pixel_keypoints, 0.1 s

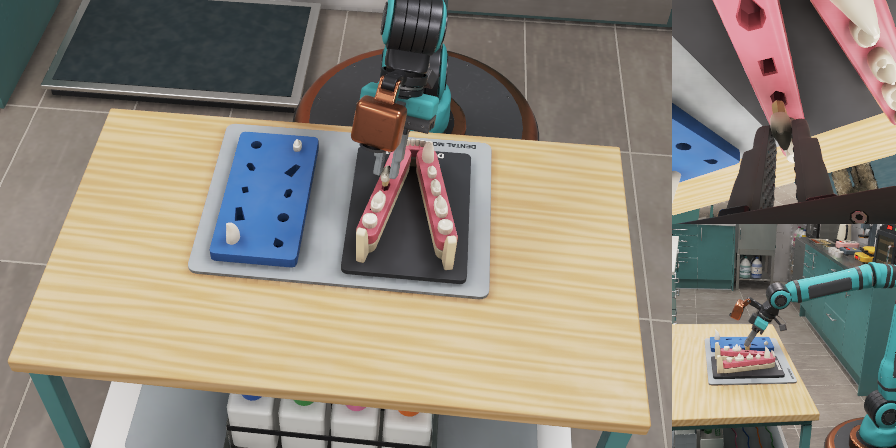R 78 -86 1437, -16 92 37, 94 25 -23, 14. Camera 1983, -1 -66 -76

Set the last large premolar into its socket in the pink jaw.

R563306504540416503559422504
